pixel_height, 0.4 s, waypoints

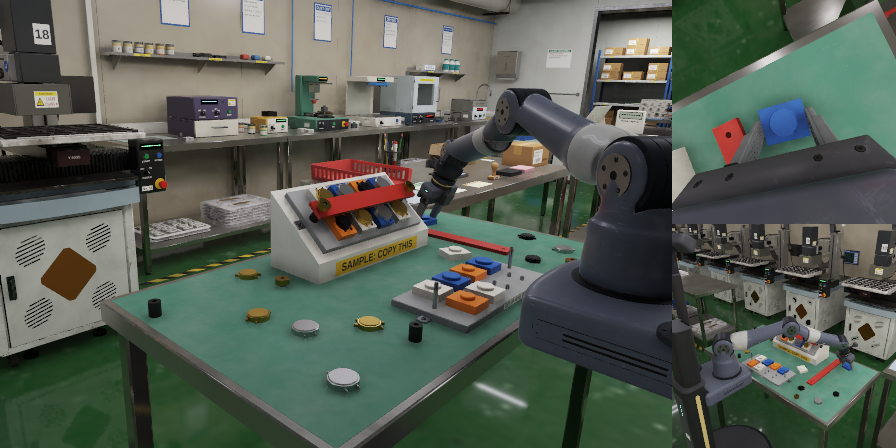R 275 385 1490, -26 91 33, 78 0 62, 60. Base. Camera 404, 1 27 96, 100 -3 0

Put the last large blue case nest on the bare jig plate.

R428206060500515500489 B500500500
